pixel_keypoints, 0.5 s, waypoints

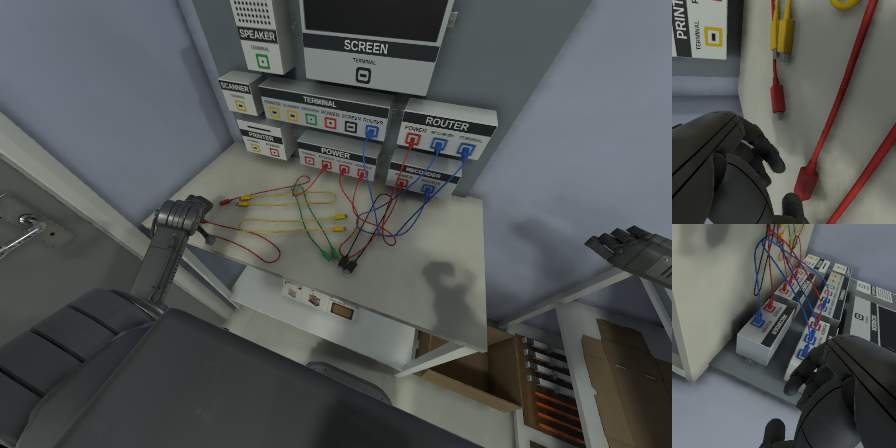R 495 33 403, 39 -39 83, -90 -34 27, 13, tips 15 22 90, 15 57 91, 6 36 62, -8 34 55, -18 33 50. L -418 -19 680, -62 34 70, -26 76 -60, 11, tips 15 -23 90, 15 -56 91, 5 -36 62, -8 -33 56, -18 -33 50. Base. Head 21 52. Camera 1394, 0 -61 -79

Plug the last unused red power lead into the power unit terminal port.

R828586499785532498759520501t500500500m500500500r500500500l500500500 L374473524361503517369489525t500499500i500500500m500500500r500500500l500500500 B500500500
